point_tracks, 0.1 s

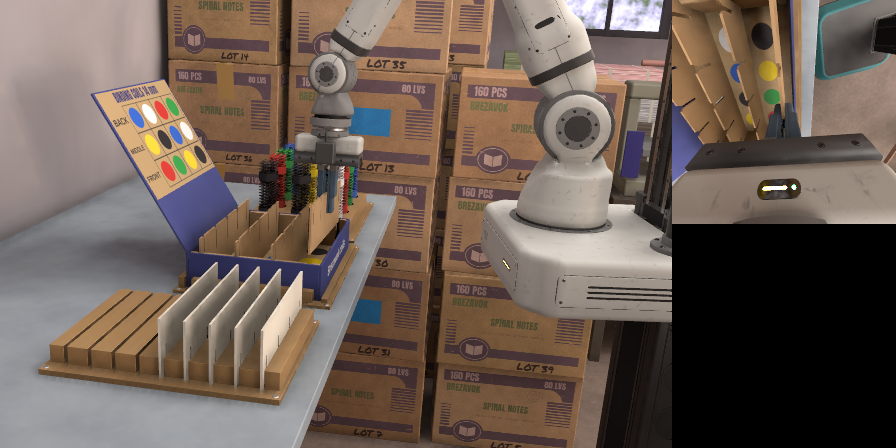R -17 -33 1274, -5 98 21, 98 9 -15, 2. Base. Camera 447, 4 -96 -28
0: (328.9, 134.9, 1.249)
1: (319.0, 203.7, 1.276)
2: (331.7, 204.8, 1.273)
base: (0.000, 0.000, 0.000)

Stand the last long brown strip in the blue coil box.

0: (329.1, 139.4, 1.254)
1: (319.9, 207.9, 1.281)
2: (331.2, 208.9, 1.278)
